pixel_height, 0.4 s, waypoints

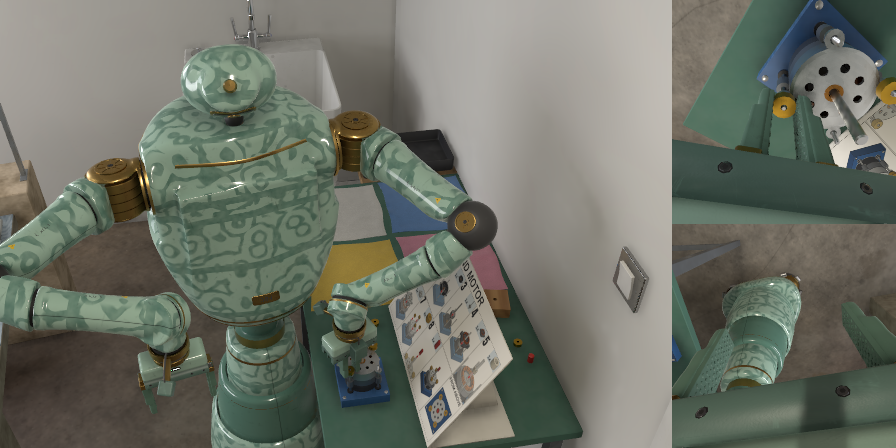R -304 1060 806, 1 100 1, -94 1 -33, 98. L 1 1230 1004, 0 100 2, 84 -1 54, 19. Base. Camera 1335, -2 63 77, 100 2 0

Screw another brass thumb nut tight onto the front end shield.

R182396275 L349367104499574501497 B500500500
